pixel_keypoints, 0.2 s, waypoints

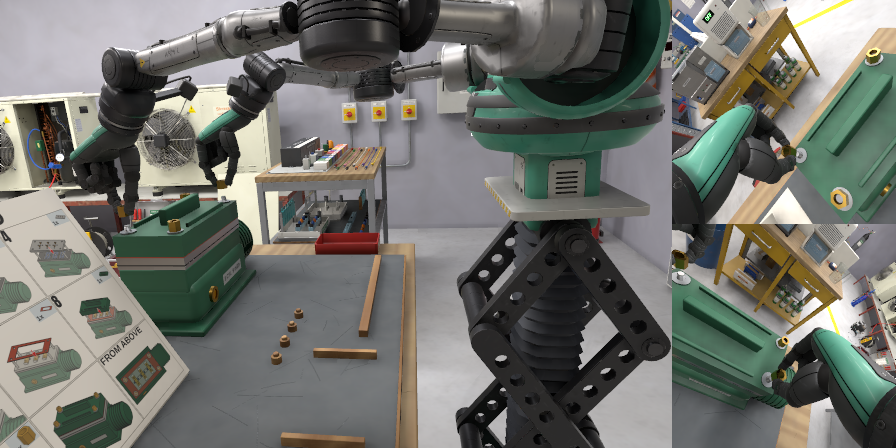R -223 -87 924, 6 96 27, -98 0 21, 4, tips 15 33 124, 16 60 125, 6 45 62, -10 43 56, -22 42 51. L -333 -28 743, 6 96 27, 86 8 -51, 4, tips 15 -33 124, 16 -60 125, 7 -45 63, -10 -42 56, -22 -41 51. Base. Camera 374, -6 -96 -27

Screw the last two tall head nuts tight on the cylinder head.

R377339500390433501381433500t501513496i502487496m500500501r500500500l500500500 L273355500291472501284471498t501487496i502513496m500500500r500500500l501500501 B500500500
